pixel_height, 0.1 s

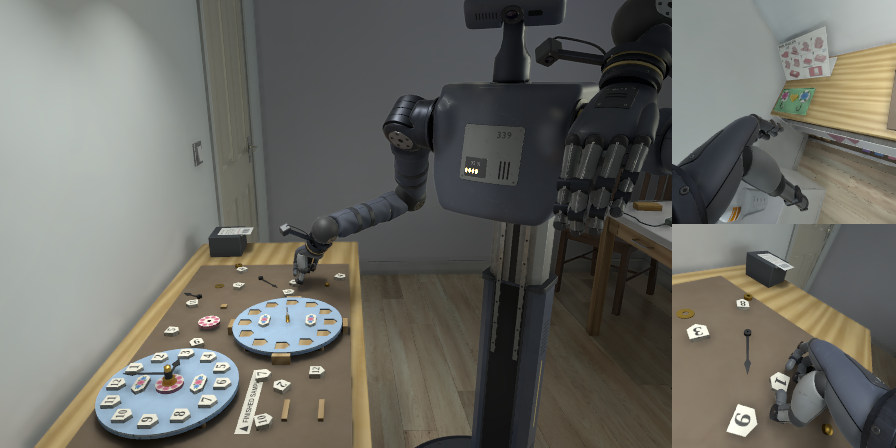R -129 579 1280, -29 96 -7, -21 0 98, 19, tips 17 23 106, 17 71 108, 6 43 74, -10 40 66, -22 39 60. L 274 151 514, 0 100 0, 66 0 75, 96, tips 15 12 123, 21 -106 124, 4 -106 125, -13 -107 122, -28 -104 102. Base. Camera 607, -1 30 95, 100 2 0

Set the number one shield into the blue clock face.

R295283017500500500497t501504500i501496500m500500499r500500500l500500500 L582207456 B500500500
